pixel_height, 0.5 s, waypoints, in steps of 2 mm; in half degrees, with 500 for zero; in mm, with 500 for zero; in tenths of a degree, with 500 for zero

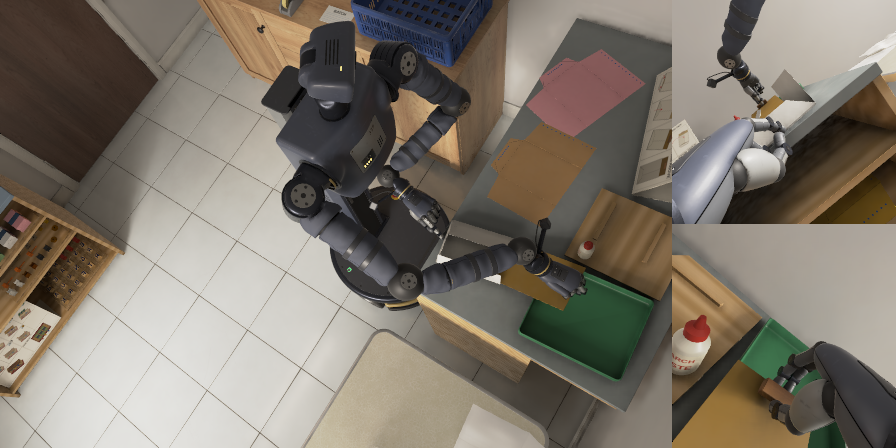R 251 1582 393, 16 98 -10, 86 -19 -48, 15, tips 16 32 124, 24 62 125, 6 61 125, -10 43 56, -22 42 50. L -113 1679 636, 40 82 -42, -56 57 59, 0, tips 32 -78 95, 29 -110 121, 6 -40 64, -10 -37 59, -22 -37 55. Base. Camera 2454, -23 90 37, 97 25 0

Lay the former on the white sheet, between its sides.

R560285434501502502486t500517494i499492498m500493497r500500500l501499501 L433227387500500502500t500500501i500500500m500500500r500500500l500500499 B500500500
